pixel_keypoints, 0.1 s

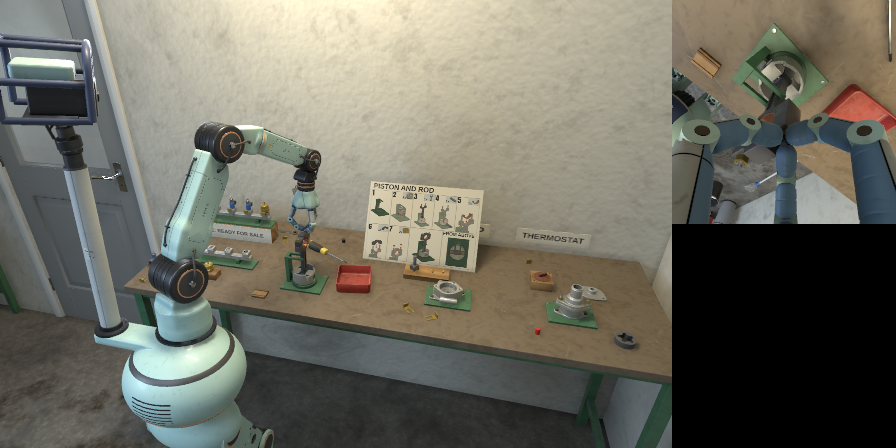R -106 23 1600, -4 93 36, 100 5 -3, 8, tips 0 -10 132, 9 5 133, -12 10 133. Base. Camera 996, -3 -87 -49

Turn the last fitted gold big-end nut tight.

R469460500466509500471510499t500515488i480488483m522486479 B500500500
